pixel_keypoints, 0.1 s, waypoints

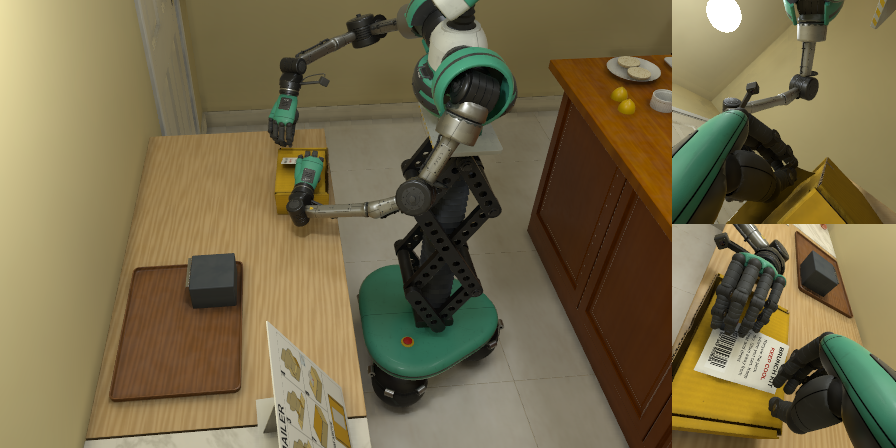R -141 -253 1968, -1 75 66, -26 64 -73, 10, tips 15 35 124, 21 59 125, 4 60 125, -12 60 121, -27 62 109. L -59 -178 1928, 2 -28 96, -25 93 27, 0, tips 15 -41 124, 22 -52 125, 4 -52 125, -13 -51 122, -27 -50 109. Base. Camera 2126, 0 -75 -66

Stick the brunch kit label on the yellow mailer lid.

R448341485452386487448397484t499500500i500500500m500500500r500501500 L477423500479417501480403499t500487496i499509496m500502499r501502499l500499500 B500500500
